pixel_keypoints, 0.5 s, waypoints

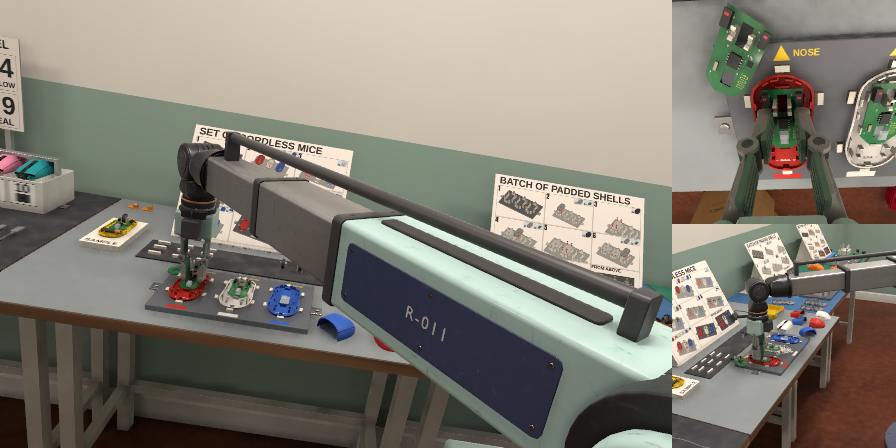R -287 97 923, -16 93 33, 99 16 3, 20. Camera 1275, 16 -93 -33

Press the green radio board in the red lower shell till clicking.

R362496505348576504368581505
